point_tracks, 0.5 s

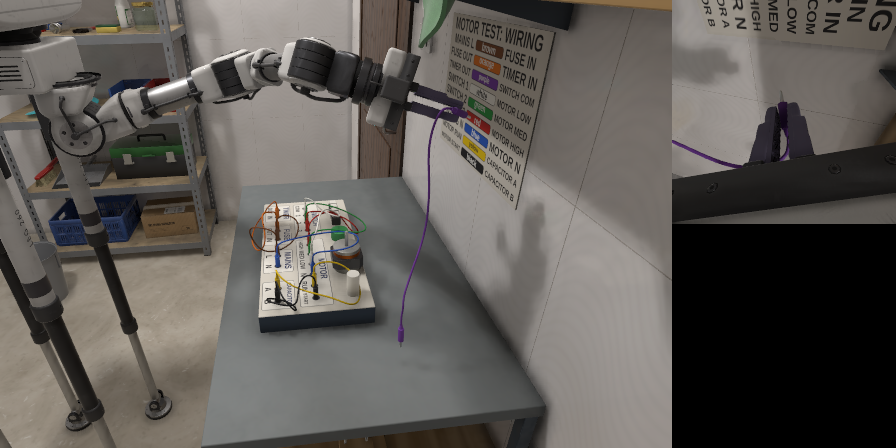R 177 -174 660, 95 30 3, 30 -92 -24, 10. Base. Camera 636, -1 -87 -50
0: (376.4, 85.2, 0.657)
1: (447.5, 118.9, 0.664)
2: (454.5, 99.8, 0.657)
base: (0.000, 0.000, 0.000)

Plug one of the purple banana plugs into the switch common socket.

0: (376.4, 85.2, 0.657)
1: (448.6, 115.8, 0.663)
2: (453.3, 102.9, 0.658)
